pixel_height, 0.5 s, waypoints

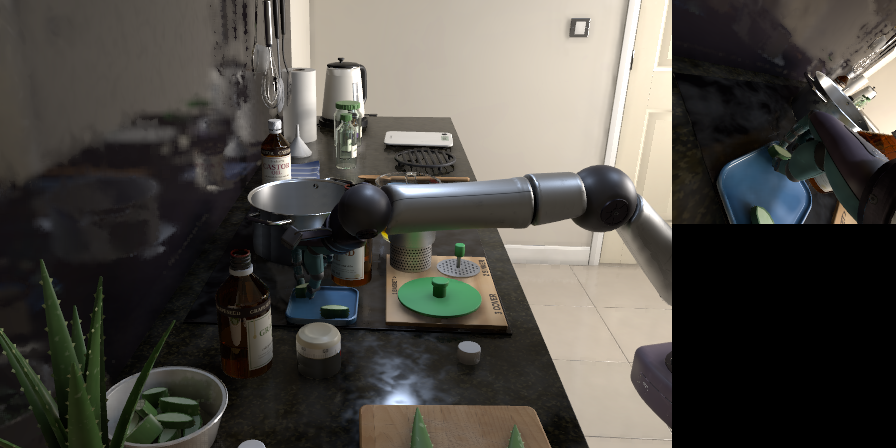R -53 497 980, -10 98 17, -51 -20 84, 7, tips 15 31 125, 15 62 126, 6 44 74, -10 40 66, -21 39 59. Base. Camera 520, 0 37 93, 100 0 0

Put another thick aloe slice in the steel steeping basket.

R305285023500500500493t500507499i501491497m500500497r500500497l500500498
